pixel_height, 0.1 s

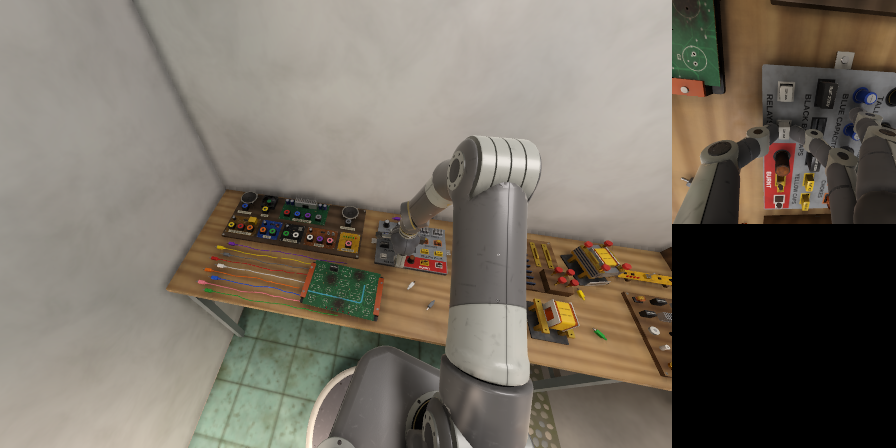R 242 888 503, 1 100 5, 18 -5 98, 11, tips 0 -18 175, 30 94 177, 0 16 178, -30 93 177. Base. Head 26 53. Camera 929, 0 80 59, 100 0 0

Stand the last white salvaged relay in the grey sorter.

R397255041500500500504t500497500i500500500m500503500r500500500 B500500500 E499500
